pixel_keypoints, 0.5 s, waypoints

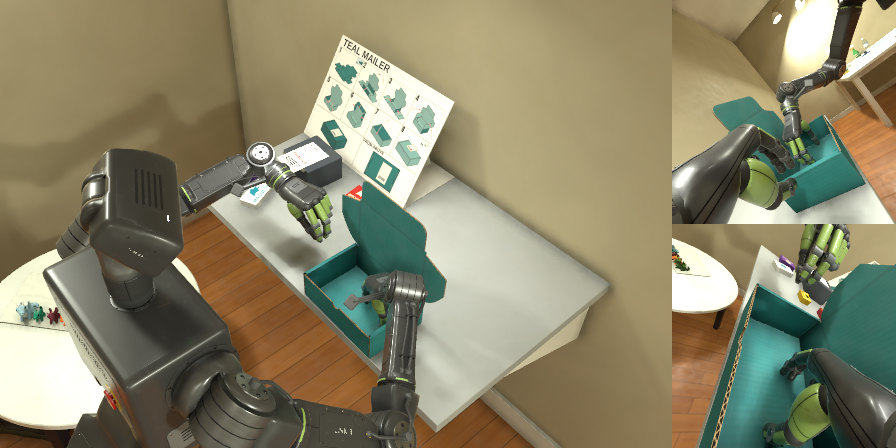R 90 195 1553, 1 71 71, -28 -68 68, 67, tips 15 5 124, 24 88 125, 6 88 125, -10 40 66, -21 39 59. L -39 24 1589, 42 86 29, -58 1 82, 11, tips 15 -31 124, 24 -56 125, 6 -58 125, -10 -40 66, -21 -39 59. Base. Camera 2047, -1 -71 -70

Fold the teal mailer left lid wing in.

R541583505545655508534618502t500510500i500499500m500503501r500500500l500500500 L462422531488487519493485525t500493500i500506500m500508500r500500500l500500500 B500500500
